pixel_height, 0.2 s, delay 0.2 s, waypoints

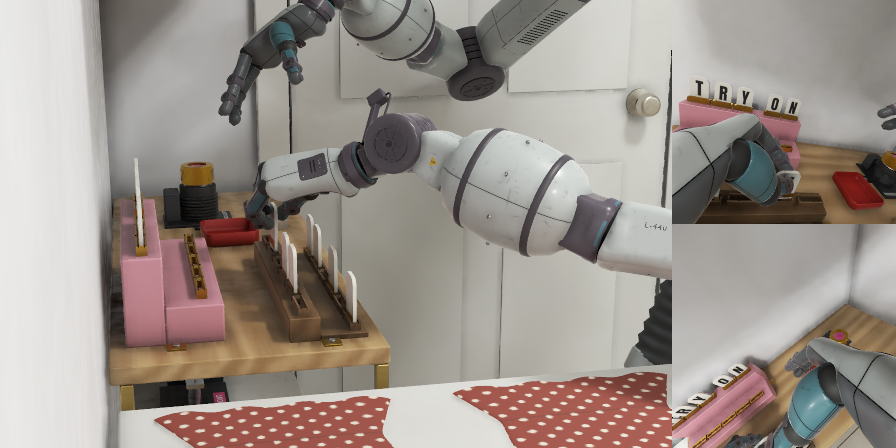R -119 221 1691, -10 65 -75, -77 43 47, 119, tips 21 -14 152, 30 130 154, 6 130 155. L -93 377 1544, -30 67 68, 94 8 34, 0, tips 22 -47 153, 30 -67 154, 6 -69 155. Base. Camera 482, 0 25 97, 100 1 0

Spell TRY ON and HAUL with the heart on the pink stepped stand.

R261092261t500500500i500500500 L272184145500500500499t501487495i499509497m500506498 B500500500
